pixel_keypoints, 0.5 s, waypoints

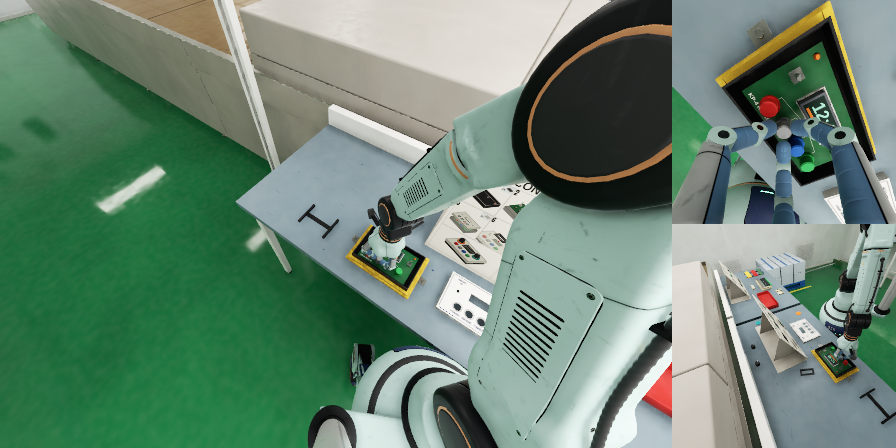R 134 99 679, 0 51 86, 99 10 -6, 20, tips 0 -18 145, 15 8 145, -16 8 145. Base. Camera 1536, 0 -51 -86

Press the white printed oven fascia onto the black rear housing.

R553513458536540465552543464t500497502i502502501m497502502 B500500500
